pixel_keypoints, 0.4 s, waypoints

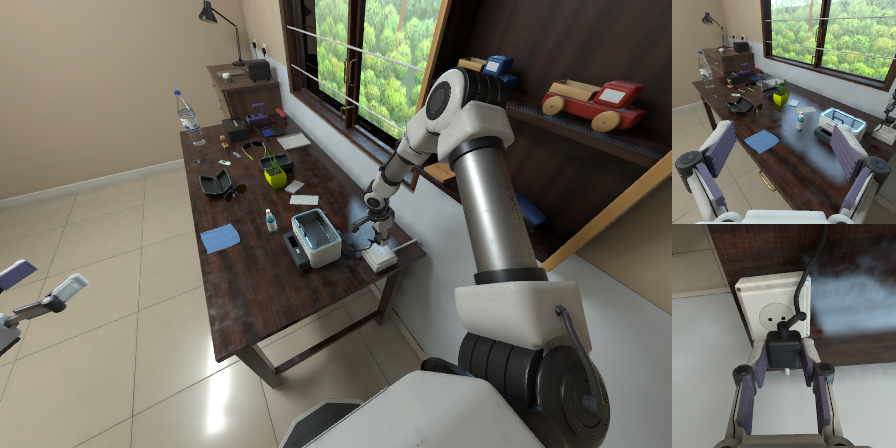R 160 48 821, 19 62 77, -42 -66 63, 35. L -470 78 388, 22 -65 73, 97 18 -13, 96. Camera 741, 0 -69 -72

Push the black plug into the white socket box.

R543488497546522512543517485 L131677499250578500194557499
